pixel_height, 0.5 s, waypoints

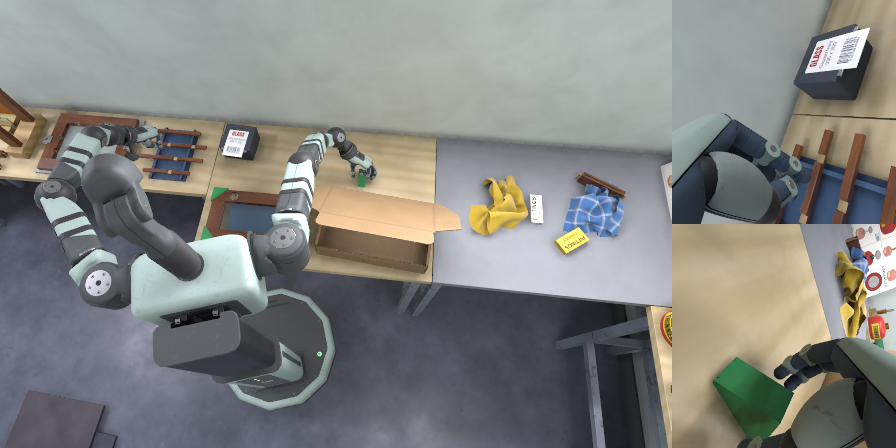R 41 1369 765, -3 94 -34, 100 0 -8, 54, tips 13 6 105, 20 72 105, 5 73 105, -9 34 56. L -672 1212 810, 0 100 1, -62 1 -78, 0, tips 12 -43 98, 20 -41 105, 3 -38 104, -8 -35 51. Base. Camera 1397, -4 92 38, 100 4 0

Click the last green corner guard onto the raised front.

R362175026t500500500i500500500m500500500r500500500 L158146185t494505501i500501500m500500500r500500500 B500500500
